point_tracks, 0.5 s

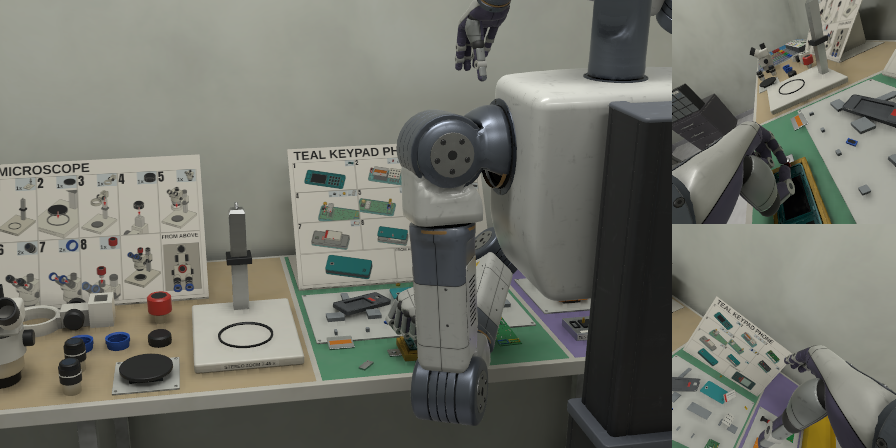R 248 -283 1632, 1 94 33, -17 -33 93, 96, tips 15 -12 123, 21 106 124, 4 106 125, -13 107 122, -28 104 102. L 129 199 1591, -18 83 54, 96 4 27, 0, tips 18 -36 106, 19 -54 108, 7 -44 68, -10 -41 61, -21 -40 55. Base. Camera 1530, -1 -94 -33
0: (473.6, 0.6, 1.593)
1: (481.1, 73.5, 1.579)
2: (461.1, 63.0, 1.686)
3: (0.015, -0.012, 0.123)
4: (0.021, 0.106, 0.124)
5: (0.004, 0.106, 0.125)
6: (-0.013, 0.107, 0.122)
7: (-0.028, 0.104, 0.102)
10: (423.3, 281.6, 1.526)
11: (412.9, 335.0, 1.593)
12: (402.3, 335.0, 1.588)
13: (0.018, -0.036, 0.106)
14: (0.019, -0.054, 0.108)
15: (0.007, -0.044, 0.068)
16: (-0.010, -0.041, 0.061)
17: (-0.021, -0.040, 0.055)
base: (0.000, 0.000, 0.000)

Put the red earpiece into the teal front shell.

0: (473.7, 0.6, 1.593)
1: (481.2, 73.5, 1.579)
2: (461.2, 63.0, 1.686)
10: (414.0, 282.2, 1.525)
11: (412.7, 334.6, 1.595)
12: (401.9, 335.8, 1.591)
13: (0.018, -0.037, 0.105)
14: (0.019, -0.053, 0.106)
15: (0.006, -0.044, 0.069)
16: (-0.010, -0.041, 0.062)
